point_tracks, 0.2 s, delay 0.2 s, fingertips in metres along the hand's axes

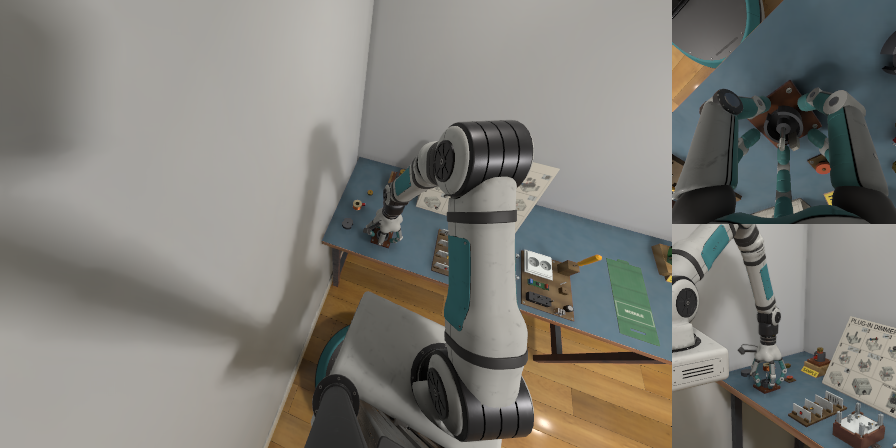R 187 39 964, -1 52 85, 36 -80 49, 64, tips 0 -39 147, 38 -13 147, 24 32 147, -24 32 147, -38 -13 147. Base. Camera 1738, 0 -49 -87
0: (388.0, 216.5, 0.862)
1: (379.4, 241.7, 0.944)
2: (384.9, 224.5, 0.984)
3 thumb: (0.000, -0.039, 0.147)
4 index: (0.038, -0.013, 0.147)
5 middle: (0.024, 0.032, 0.147)
6 ring: (-0.024, 0.032, 0.147)
7 little: (-0.038, -0.013, 0.147)
base: (0.000, 0.000, 0.000)

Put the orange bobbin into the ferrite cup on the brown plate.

0: (388.3, 215.3, 0.855)
1: (379.5, 241.0, 0.936)
2: (385.2, 223.4, 0.978)
3 thumb: (0.000, -0.041, 0.147)
4 index: (0.038, -0.013, 0.146)
5 middle: (0.024, 0.033, 0.147)
6 ring: (-0.024, 0.033, 0.147)
7 little: (-0.039, -0.013, 0.147)
